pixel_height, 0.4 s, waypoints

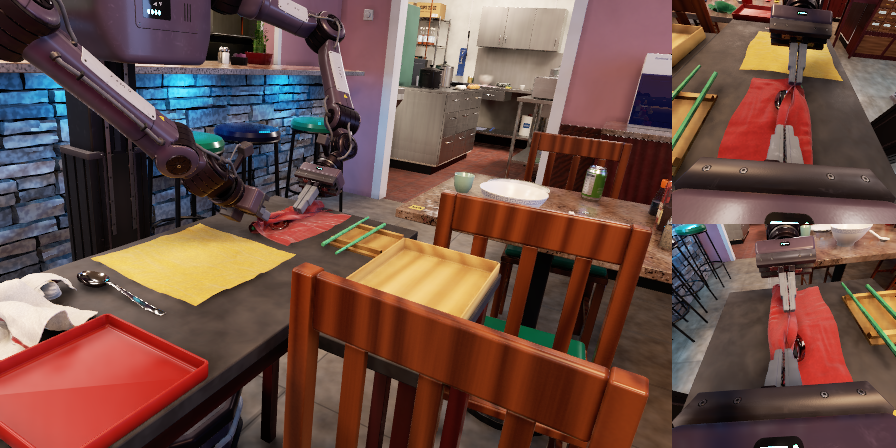R -133 339 999, 42 57 70, 86 0 -51, 2. L -58 345 1093, -42 57 -70, -86 -1 51, 1. Base. Camera 379, 3 33 94, 100 -8 0

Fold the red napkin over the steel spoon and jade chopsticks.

R261213042500501499501 L298205037500500499502 B500500500
